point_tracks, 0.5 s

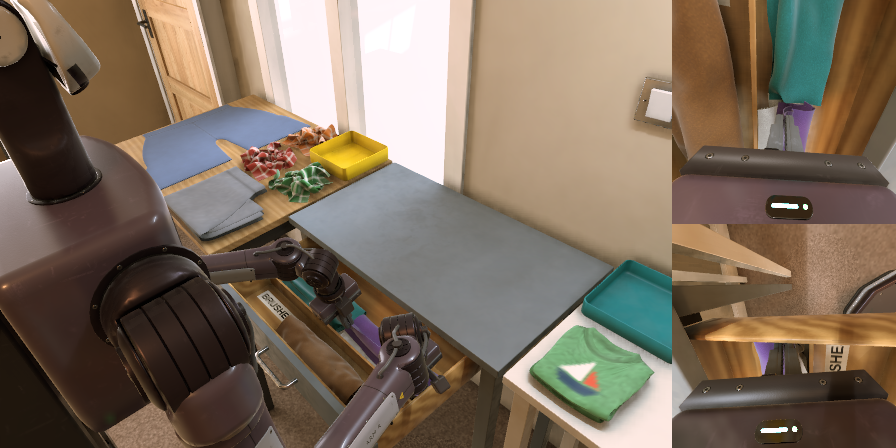R 175 334 1002, 29 67 69, -74 61 -29, 3. L 27 234 1168, 29 67 68, 74 -61 29, 3. Base. Camera 1613, -10 -80 -59
0: (409.7, 357.3, 0.920)
1: (424.0, 381.4, 1.005)
2: (416.5, 389.2, 0.999)
10: (331.2, 291.5, 1.087)
11: (349.5, 317.4, 1.172)
12: (342.6, 323.7, 1.165)
base: (0.000, 0.000, 0.000)

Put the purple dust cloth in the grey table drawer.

0: (411.5, 356.9, 0.926)
1: (423.1, 383.7, 1.009)
2: (415.0, 391.6, 1.001)
10: (333.6, 291.8, 1.092)
11: (349.3, 319.8, 1.175)
12: (341.8, 326.0, 1.167)
